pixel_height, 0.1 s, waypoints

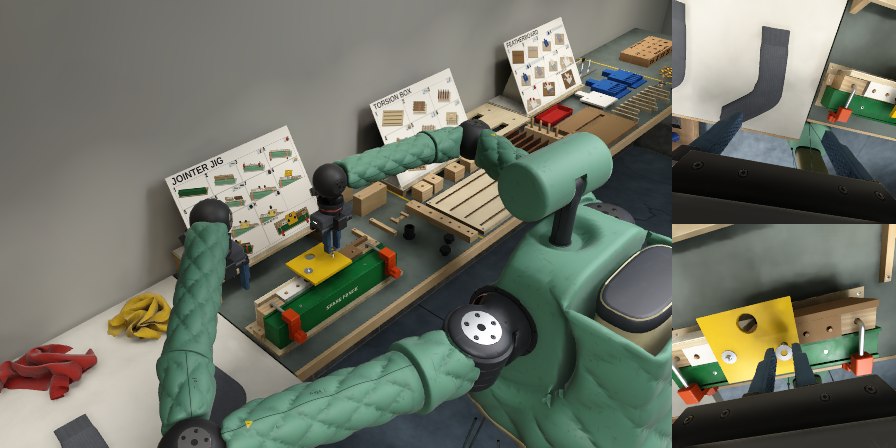R -42 1108 1469, 0 100 0, 72 0 70, 23. L -278 992 1137, 0 100 0, 72 0 70, 110. Base. Camera 1264, -2 58 82, 100 3 0

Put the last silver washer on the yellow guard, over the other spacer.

R331246152500500499487 L223295273500500500500 B500500500
